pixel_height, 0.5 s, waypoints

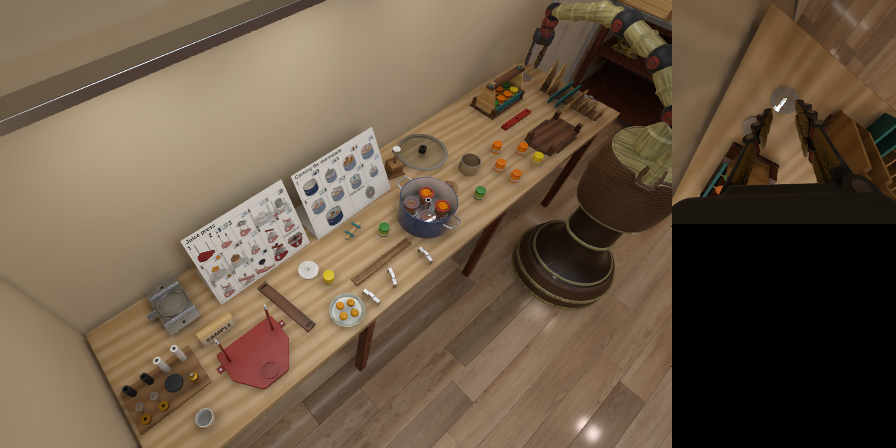R 1074 1337 2021, -1 100 0, 98 1 -22, 38. Base. Camera 1435, 0 82 57, 100 0 0

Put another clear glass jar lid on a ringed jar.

R526072029 B500500500
